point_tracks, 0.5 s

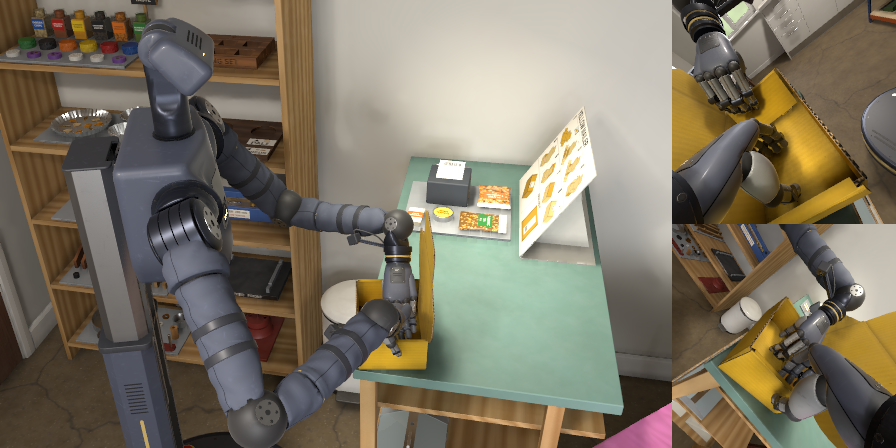R 129 256 1539, 33 73 59, -1 -63 78, 22, tips 15 29 124, 21 68 126, 4 65 125, -12 65 121, -27 67 109. L 128 223 1681, 3 84 53, 4 -54 84, 55, tips 13 -10 124, 21 -81 125, 4 -80 125, -12 -82 121, -27 -84 109. Base. Camera 1951, -2 -84 -54
0: (379.2, 305.9, 1.468)
1: (396.6, 351.1, 1.522)
2: (395.2, 336.1, 1.555)
3: (0.015, 0.029, 0.124)
4: (0.021, 0.068, 0.126)
5: (0.004, 0.065, 0.125)
6: (-0.012, 0.065, 0.121)
7: (-0.027, 0.067, 0.109)
10: (390.9, 277.4, 1.617)
11: (389.7, 308.7, 1.713)
12: (390.6, 329.7, 1.649)
13: (0.013, -0.010, 0.124)
14: (0.021, -0.081, 0.125)
15: (0.004, -0.080, 0.125)
16: (-0.012, -0.082, 0.121)
17: (-0.027, -0.084, 0.109)
base: (0.000, 0.000, 0.000)

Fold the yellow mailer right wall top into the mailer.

0: (370.3, 321.4, 1.501)
1: (406.5, 360.0, 1.535)
2: (405.2, 347.4, 1.567)
4: (0.021, 0.062, 0.125)
5: (0.004, 0.063, 0.125)
6: (-0.012, 0.064, 0.121)
7: (-0.028, 0.067, 0.110)
10: (390.7, 282.6, 1.626)
11: (388.9, 312.9, 1.723)
12: (389.8, 334.0, 1.660)
13: (0.015, -0.012, 0.125)
14: (0.021, -0.081, 0.126)
15: (0.004, -0.081, 0.125)
17: (-0.027, -0.083, 0.109)
